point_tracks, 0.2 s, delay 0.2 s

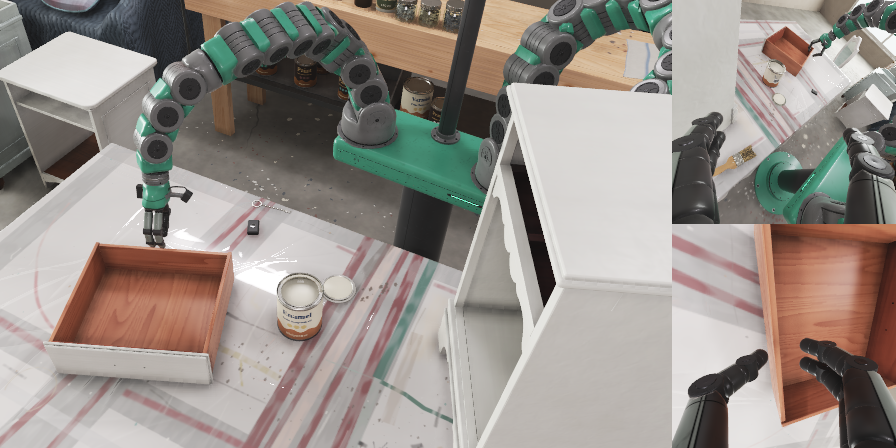R -422 30 1431, -7 88 47, -4 47 -88, 34, tips 0 -26 146, 12 25 147, -12 25 146. L 415 -121 1236, -81 44 38, -31 -88 35, 126, tips 0 75 145, 12 -74 147, -12 -74 147. Camera 1192, 5 -71 -71
0: (155.9, 190.4, 1.375)
1: (162.9, 230.2, 1.455)
2: (156.1, 241.2, 1.407)
3: (0.000, -0.026, 0.146)
4: (0.012, 0.025, 0.147)
5: (-0.012, 0.025, 0.146)
10: (590.8, 136.0, 1.190)
11: (519.6, 135.4, 1.262)
12: (549.8, 195.0, 1.210)
13: (0.000, 0.075, 0.145)
14: (0.012, -0.074, 0.147)
15: (-0.012, -0.074, 0.147)

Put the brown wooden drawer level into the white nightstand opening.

0: (156.7, 197.5, 1.386)
1: (163.4, 236.7, 1.464)
2: (157.6, 246.5, 1.423)
3: (0.000, -0.023, 0.146)
4: (0.012, 0.023, 0.147)
5: (-0.012, 0.023, 0.146)
